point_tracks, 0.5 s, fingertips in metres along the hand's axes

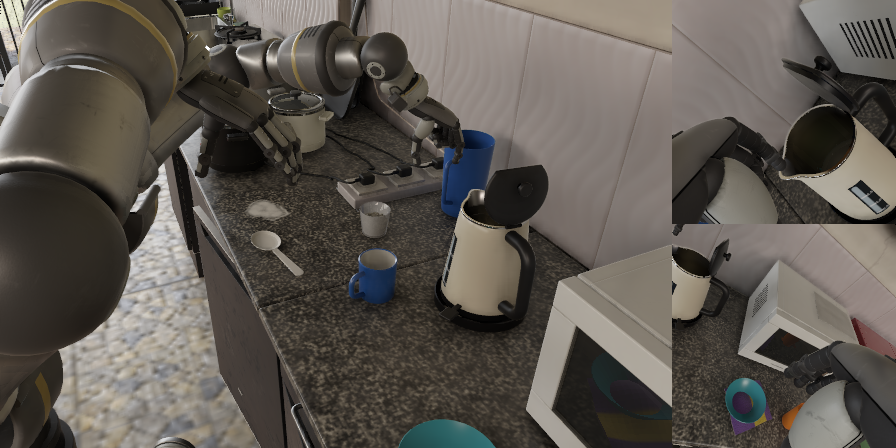R -96 -59 612, 1 85 53, 100 0 -1, 81, tips 13 -10 103, 18 89 104, 3 90 105, -11 90 102, -24 88 86. L 174 -112 973, 1 85 53, -99 7 -9, 37, tips 13 -6 104, 12 -73 106, 5 -37 62, -8 -33 55, -18 -33 48. Camera 1563, -1 -85 -53
0: (235.4, 57.2, 0.548)
1: (200.1, 168.1, 0.613)
2: (292.7, 168.2, 0.611)
3 thumb: (0.013, -0.010, 0.103)
4 index: (0.018, 0.089, 0.104)
5 middle: (0.003, 0.090, 0.105)
6 ring: (-0.011, 0.090, 0.102)
7 little: (-0.024, 0.088, 0.086)
10: (442.5, 90.6, 0.909)
11: (419.9, 159.1, 0.970)
12: (452.0, 157.3, 0.976)
13 thumb: (0.013, -0.006, 0.104)
14 index: (0.012, -0.073, 0.106)
15 middle: (0.005, -0.037, 0.062)
16 ring: (-0.008, -0.033, 0.055)
17 little: (-0.018, -0.033, 0.048)

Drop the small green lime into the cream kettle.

0: (235.7, 57.2, 0.548)
1: (200.5, 168.2, 0.613)
2: (293.0, 168.2, 0.611)
10: (439.9, 90.0, 0.910)
11: (417.2, 158.5, 0.971)
12: (449.3, 156.8, 0.976)
13 thumb: (0.013, -0.005, 0.104)
17 little: (-0.018, -0.033, 0.050)
